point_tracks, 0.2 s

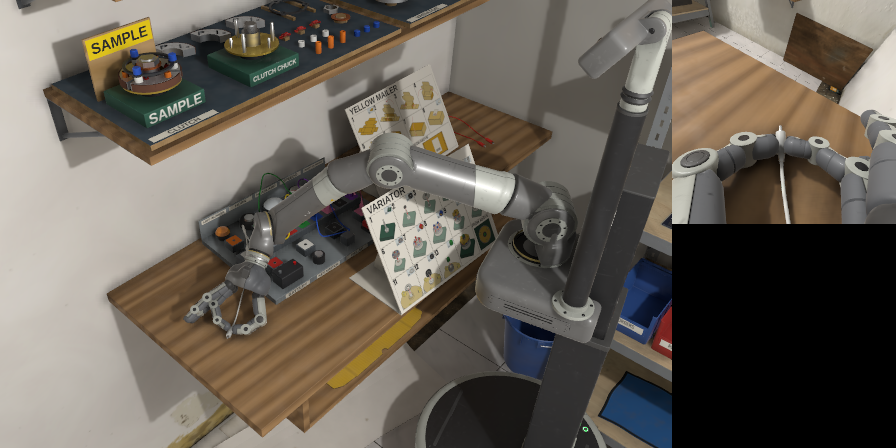R -264 263 1655, -34 91 -25, -94 -32 11, 4, tips 0 -18 158, 30 98 175, 0 10 160, -30 106 171. Base. Camera 2116, -1 -78 -63
0: (246.0, 284.1, 1.685)
1: (232.6, 330.9, 1.654)
2: (223.5, 327.6, 1.657)
3: (0.000, -0.018, 0.158)
4: (0.030, 0.098, 0.175)
5: (0.000, 0.010, 0.160)
6: (-0.030, 0.106, 0.171)
base: (0.000, 0.000, 0.000)

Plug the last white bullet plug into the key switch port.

0: (253.1, 289.0, 1.674)
1: (236.1, 335.1, 1.644)
2: (228.8, 331.9, 1.648)
3: (0.000, -0.011, 0.154)
4: (0.030, 0.095, 0.176)
5: (0.000, 0.001, 0.155)
6: (-0.030, 0.102, 0.173)
